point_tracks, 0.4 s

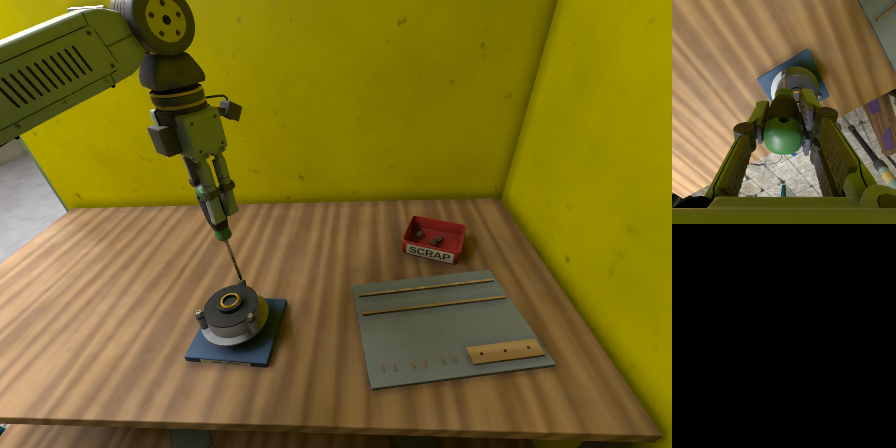R -192 -32 507, 6 81 58, 80 31 -51, 31. Base. Camera 511, -6 -81 -58
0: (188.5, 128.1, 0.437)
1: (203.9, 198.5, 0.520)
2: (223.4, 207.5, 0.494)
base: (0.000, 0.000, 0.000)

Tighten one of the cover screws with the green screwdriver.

0: (188.9, 128.0, 0.434)
1: (200.1, 205.9, 0.500)
2: (227.4, 200.3, 0.509)
